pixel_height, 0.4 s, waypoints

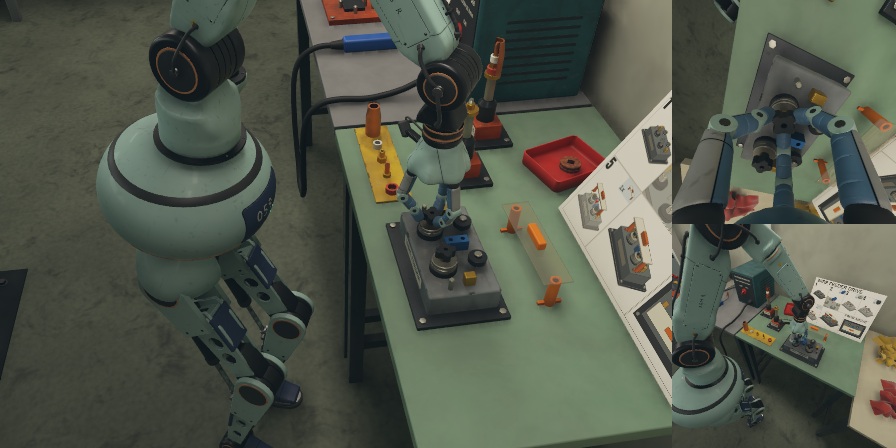R 154 736 817, 0 100 -1, 100 0 3, 21, tips 0 -20 147, 16 11 146, -14 8 145. Base. Camera 828, 0 68 73, 100 0 0

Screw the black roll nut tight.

R431212093500580499486t500522489i478481484m521488487 B500500500
